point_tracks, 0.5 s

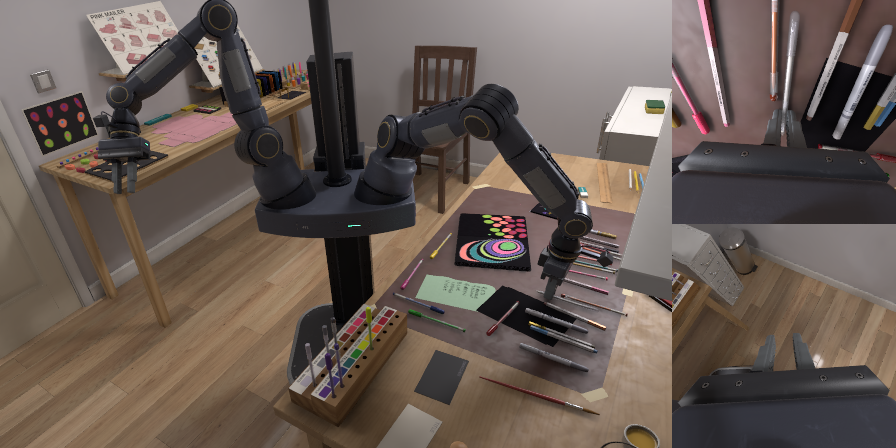R -517 -87 1163, 5 99 -11, -99 6 9, 24. L 533 170 1186, 2 82 57, -61 46 -65, 7. Base. Camera 820, -10 -85 -51
0: (123.5, 139.6, 1.176)
1: (132.1, 186.9, 1.161)
2: (114.9, 188.0, 1.166)
10: (561.4, 253.8, 1.117)
11: (547.3, 294.5, 1.177)
12: (550.7, 288.5, 1.194)
base: (0.000, 0.000, 0.000)

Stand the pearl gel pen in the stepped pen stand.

0: (123.5, 139.6, 1.177)
1: (132.0, 186.9, 1.162)
2: (114.9, 188.0, 1.166)
10: (563.8, 241.8, 1.100)
11: (549.7, 283.1, 1.162)
12: (552.3, 278.6, 1.175)
